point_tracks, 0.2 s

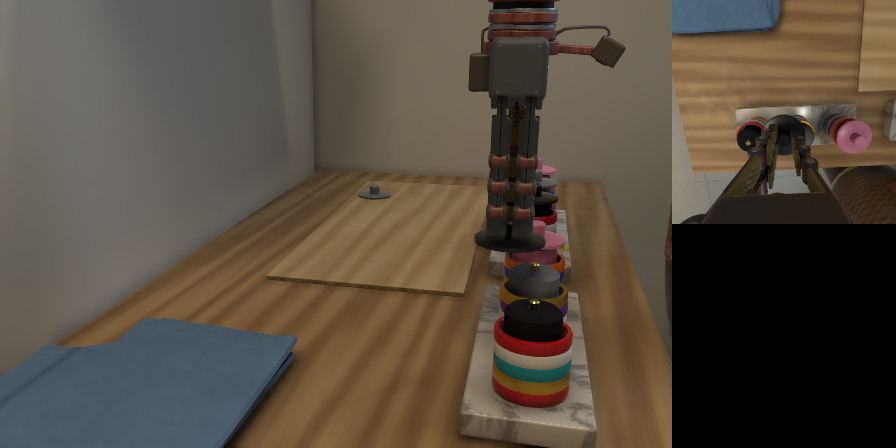R 179 -8 715, 1 96 28, 27 -28 92, 19. Base. Camera 372, -1 -96 -27
0: (516.7, 97.3, 0.681)
1: (508.6, 220.3, 0.697)
2: (510.1, 210.1, 0.734)
base: (0.000, 0.000, 0.000)

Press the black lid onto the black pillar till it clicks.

0: (534.9, 115.2, 0.635)
1: (526.4, 245.3, 0.654)
2: (526.9, 236.4, 0.681)
